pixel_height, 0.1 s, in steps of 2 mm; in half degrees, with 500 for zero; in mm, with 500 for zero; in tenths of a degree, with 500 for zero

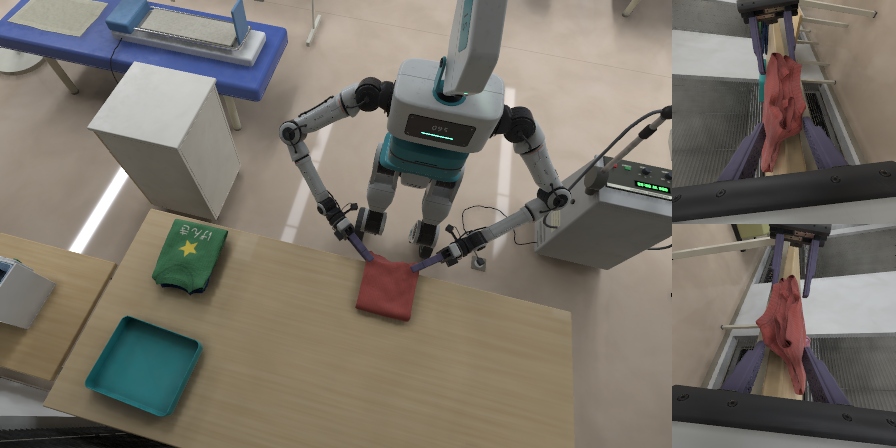R 155 1319 531, 62 16 -77, -7 -97 -25, 59. L 314 1319 491, -91 16 -38, 7 96 25, 60. Base. Camera 2100, 2 89 46, 100 -2 0

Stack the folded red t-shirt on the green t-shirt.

R369257391500500500485 L412268391500500500485 B500500500
